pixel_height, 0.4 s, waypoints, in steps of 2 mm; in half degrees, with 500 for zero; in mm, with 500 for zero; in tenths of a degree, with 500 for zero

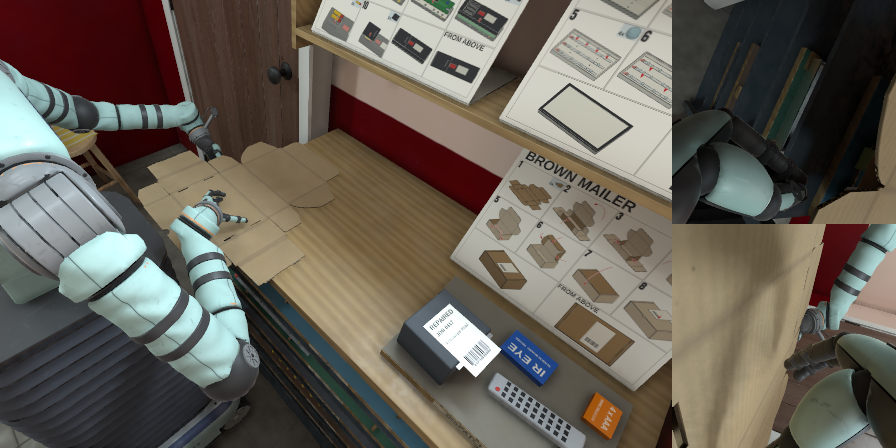R -213 658 662, 56 58 59, -70 -4 71, 81, tips 13 -11 103, 18 90 104, 3 89 105. L -290 716 907, 54 -6 -84, -26 -96 -10, 0, tips 12 -34 104, 18 -42 105, 3 -41 105. Base. Camera 1536, 5 72 69, 100 -7 0

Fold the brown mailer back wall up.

R231213428500500500500t500500501i500500500m500500500 L234172413471501478500t501497499i500503499m500500500 B500500500
